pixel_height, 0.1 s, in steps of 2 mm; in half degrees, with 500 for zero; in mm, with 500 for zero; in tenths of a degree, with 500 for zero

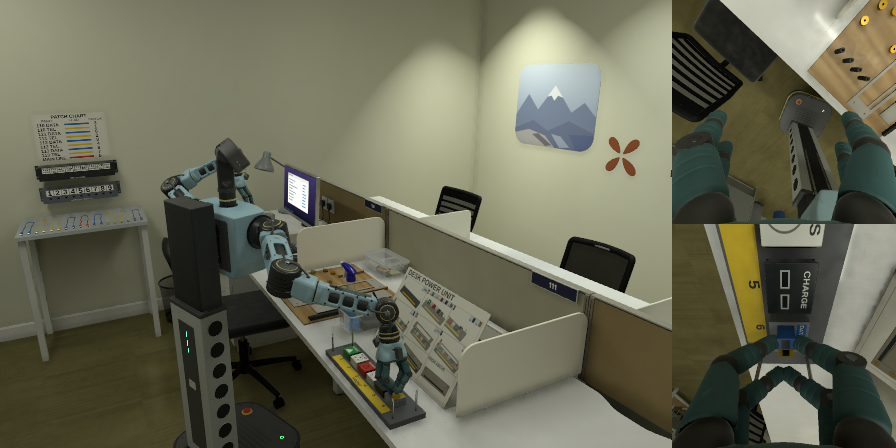R 150 849 1231, 9 96 -25, 90 2 43, 11, tips 19 -12 131, 19 16 130, -19 4 128, -19 -5 128. L -447 545 2165, 0 100 1, 91 1 -41, 112, tips 19 66 131, 19 -66 131, -19 -66 131, -19 66 131. Base. Camera 1672, -1 28 96, 100 2 0

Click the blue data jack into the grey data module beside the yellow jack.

R394388408500500500489t500526486i500460471m500470477r500530477 L237204563500500500500 B500500500
